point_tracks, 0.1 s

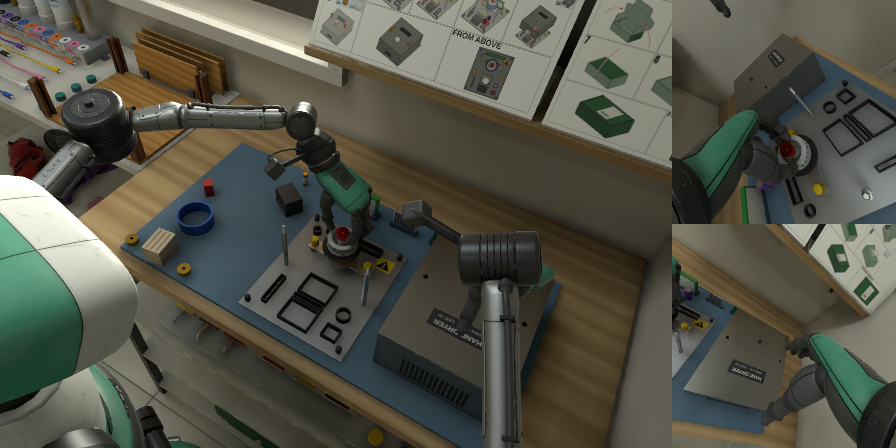R 201 97 663, -3 67 74, 65 -55 52, 96, tips 15 -12 123, 21 106 124, 4 106 125, -13 107 122, -28 104 102. L 11 12 933, -6 66 75, -83 -44 33, 33, tips 15 -22 125, 24 -70 125, 6 -71 126, -10 -40 66, -21 -39 60. Base. Camera 811, 4 -66 -75
0: (512.4, 237.8, 0.574)
1: (463.3, 324.7, 0.633)
2: (506.2, 270.0, 0.693)
3: (0.015, -0.012, 0.123)
4: (0.021, 0.106, 0.124)
5: (0.004, 0.106, 0.125)
6: (-0.013, 0.107, 0.122)
7: (-0.028, 0.104, 0.102)
10: (345.5, 183.1, 0.844)
11: (329.1, 223.2, 0.942)
12: (353.0, 235.9, 0.925)
13: (0.015, -0.022, 0.125)
14: (0.024, -0.070, 0.125)
15: (0.006, -0.071, 0.126)
16: (-0.010, -0.040, 0.066)
17: (-0.021, -0.039, 0.060)
base: (0.000, 0.000, 0.000)

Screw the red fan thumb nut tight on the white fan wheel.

0: (512.8, 238.0, 0.574)
1: (463.7, 325.0, 0.633)
2: (506.7, 270.2, 0.693)
10: (344.8, 183.6, 0.844)
11: (327.1, 227.9, 0.935)
12: (355.4, 232.4, 0.931)
14: (0.024, -0.071, 0.125)
16: (-0.010, -0.040, 0.065)
